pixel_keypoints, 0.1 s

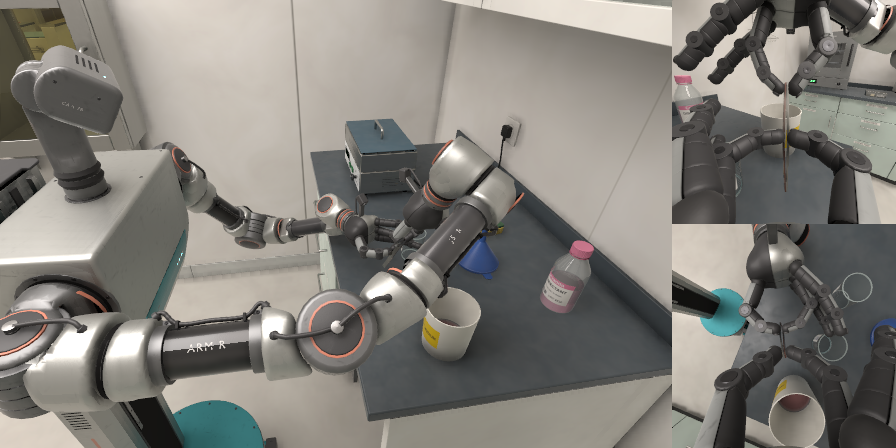R 147 32 781, -23 54 81, 82 -34 46, 2, tips 0 -11 145, 23 98 133, 0 9 146, -23 98 133. L 132 62 829, 61 42 -68, -79 38 -48, 1, tips 0 12 129, 23 -77 145, 0 -7 130, -23 -79 145. Base. Camera 689, -1 -82 -58

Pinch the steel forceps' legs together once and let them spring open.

R592472500565522502570519498t500501499i500500500m500499499r500500500 L522505500552543498561535502t500503500i500500500m500498500r500499500 B500500500
